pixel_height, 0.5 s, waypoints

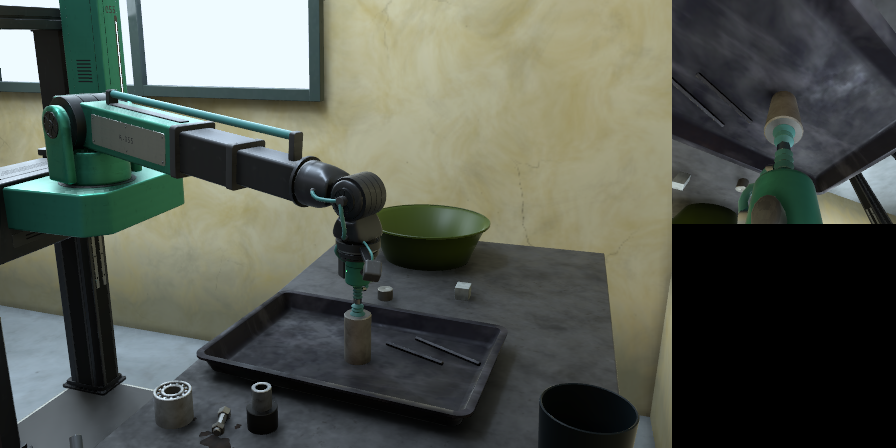R 33 424 953, 0 100 0, -91 0 -42, 40. Camera 508, 0 28 96, 100 0 0

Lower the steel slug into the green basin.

R360277121497500489500
